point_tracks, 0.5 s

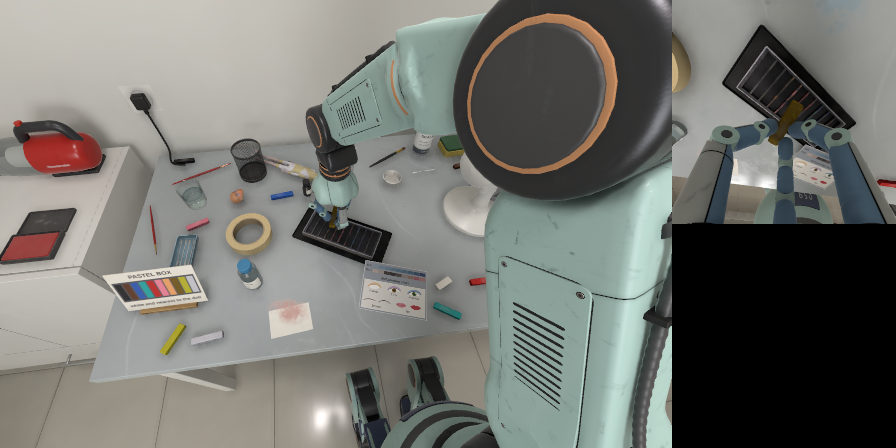R -1 -16 665, 0 57 82, 98 15 -11, 14, tips 0 -17 146, 10 8 145, -11 9 145. Base. Head -10 56. Camera 635, 0 -56 -83
0: (334.2, 180.6, 0.566)
1: (327.3, 215.2, 0.667)
2: (341.6, 217.4, 0.663)
3: (0.000, -0.017, 0.146)
4: (0.010, 0.008, 0.145)
5: (-0.011, 0.009, 0.145)
base: (0.000, 0.000, 0.000)
head: (-0.176, 0.976)

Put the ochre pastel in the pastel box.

0: (333.6, 175.4, 0.569)
1: (329.9, 210.2, 0.670)
2: (337.9, 212.8, 0.666)
3: (0.000, -0.010, 0.143)
4: (0.008, 0.004, 0.143)
5: (-0.008, 0.005, 0.143)
